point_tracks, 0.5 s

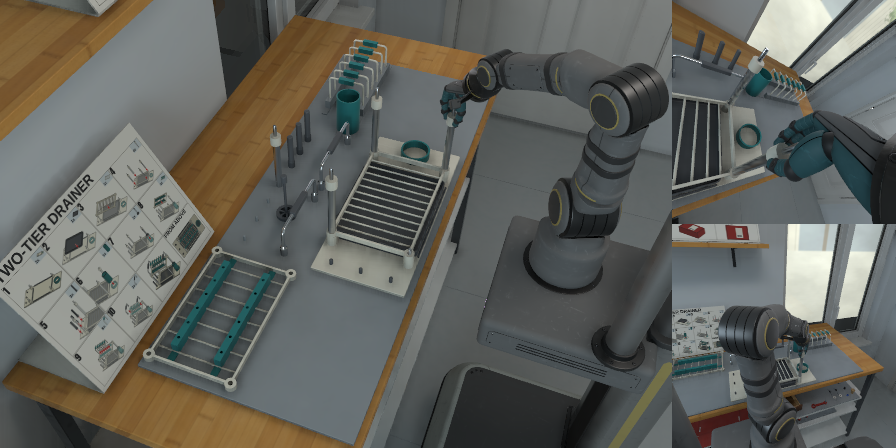R 248 -224 1477, 0 68 73, -36 -69 63, 16, tips 14 25 104, 20 54 105, 5 55 105. Base. Camera 1141, 0 -67 -74
0: (459.4, 70.0, 1.389)
1: (455.8, 122.6, 1.466)
2: (447.8, 112.5, 1.489)
3: (0.014, 0.025, 0.104)
4: (0.020, 0.054, 0.105)
5: (0.005, 0.055, 0.105)
base: (0.000, 0.000, 0.000)

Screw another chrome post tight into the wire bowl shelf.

0: (459.5, 69.1, 1.388)
1: (448.9, 118.6, 1.472)
2: (454.9, 113.8, 1.482)
3: (0.015, 0.042, 0.098)
4: (0.018, 0.044, 0.102)
5: (0.005, 0.044, 0.101)
